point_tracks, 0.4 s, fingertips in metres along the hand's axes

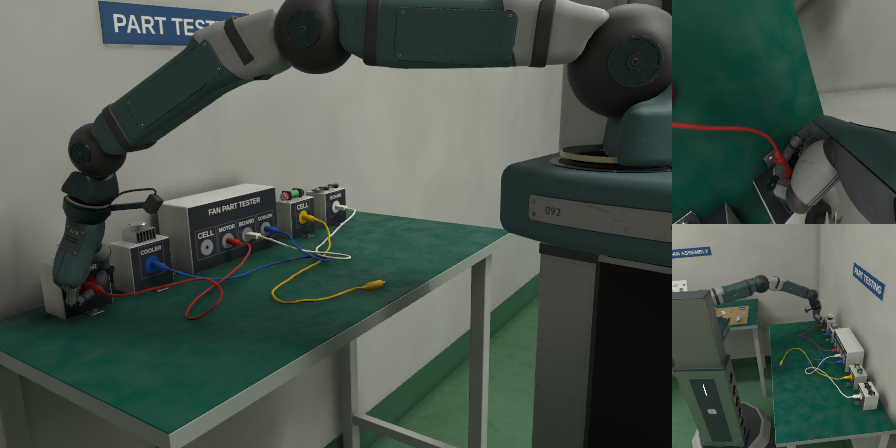R -378 105 941, -5 58 81, -43 72 -54, 2, tips 20 35 106, 19 58 107, 7 45 62. Base. Camera 1148, -3 -97 -24
0: (70.2, 247.8, 0.844)
1: (98.1, 284.4, 0.947)
2: (89.0, 295.3, 0.935)
3 thumb: (0.020, 0.035, 0.106)
4 index: (0.019, 0.058, 0.107)
5 middle: (0.007, 0.045, 0.062)
base: (0.000, 0.000, 0.000)

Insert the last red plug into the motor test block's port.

0: (66.5, 247.7, 0.851)
1: (94.2, 284.4, 0.954)
2: (86.0, 294.3, 0.943)
3 thumb: (0.020, 0.057, 0.091)
4 index: (0.023, 0.037, 0.093)
